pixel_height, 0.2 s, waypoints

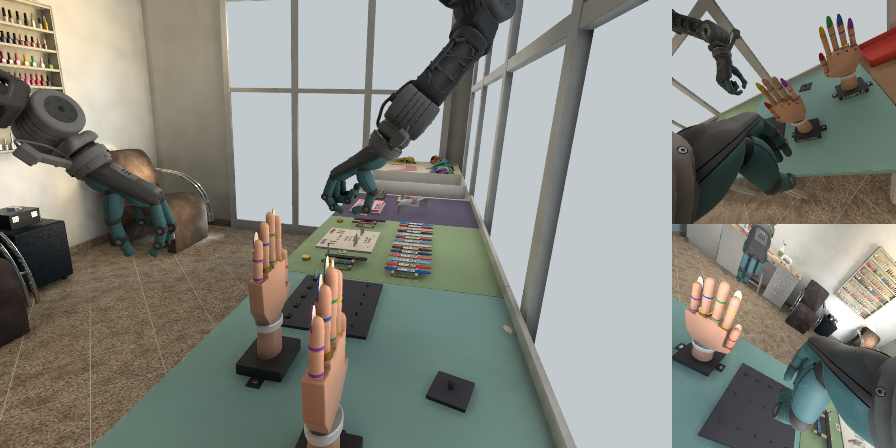R 30 197 738, 1 100 3, -94 0 34, 6, tips 18 32 106, 18 62 108, 6 44 74, -10 40 66. L -307 221 598, 2 100 1, -98 2 -21, 24, tips 15 -27 124, 24 -67 125, 6 -67 125, -10 -40 66. Camera 425, 1 28 96, 100 -2 0

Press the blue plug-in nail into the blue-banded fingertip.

R349217226498486497501t500500500i500500500m500500500r500500499 L141246204500500500501t500500500i501500500m500499500r500500500
